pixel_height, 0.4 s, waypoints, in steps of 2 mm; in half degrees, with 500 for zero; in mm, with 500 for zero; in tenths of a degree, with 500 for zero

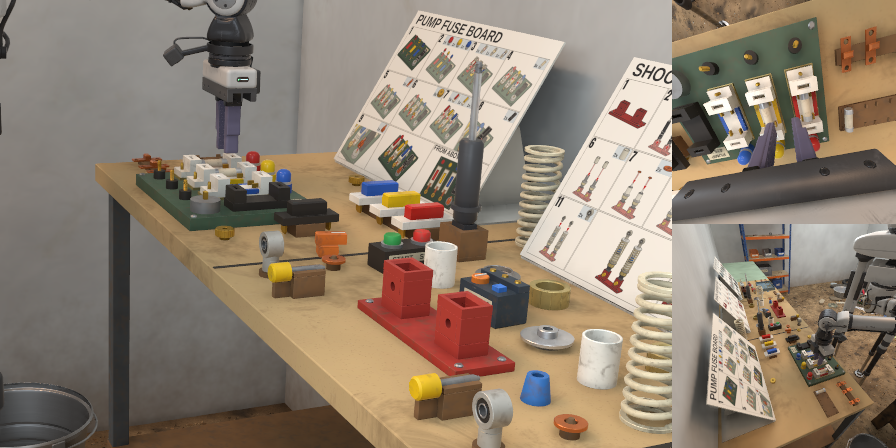R -146 361 1677, 0 100 0, -43 0 90, 23. Base. Camera 1208, 2 28 96, 100 -6 0

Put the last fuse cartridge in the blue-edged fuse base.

R227136418500500500504
